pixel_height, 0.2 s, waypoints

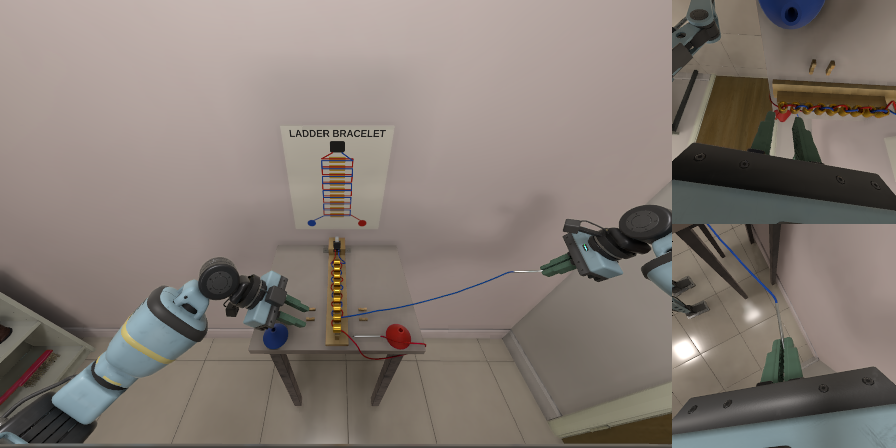R 559 472 372, -24 94 24, 26 -18 95, 3. L -83 510 268, 70 71 0, 13 -12 98, 25. Base. Head 0 40. Camera 620, 0 64 77, 100 0 0

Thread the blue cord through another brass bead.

R543271148496506502497
